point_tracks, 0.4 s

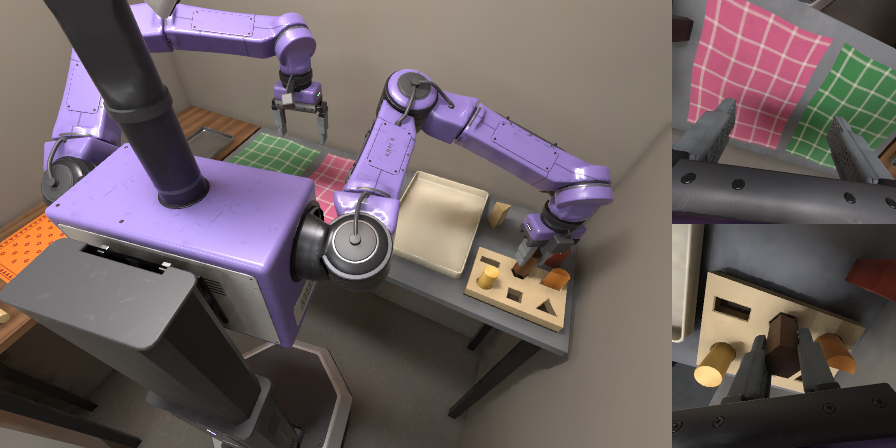R 427 74 726, 2 65 76, 100 -4 1, 30. L -81 -219 799, 2 65 76, -96 -21 21, 94. Base. Camera 693, -2 -65 -76
0: (556.1, 221.0, 0.635)
1: (518.0, 257.0, 0.726)
2: (540.7, 256.1, 0.726)
10: (296.2, 84.3, 0.708)
11: (280.0, 129.0, 0.810)
12: (324.0, 136.2, 0.787)
base: (0.000, 0.000, 0.000)

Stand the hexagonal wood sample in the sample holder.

0: (555.2, 222.7, 0.636)
1: (524.4, 258.2, 0.727)
2: (533.6, 257.8, 0.727)
10: (296.1, 84.4, 0.708)
11: (279.8, 129.0, 0.810)
12: (323.9, 136.2, 0.787)
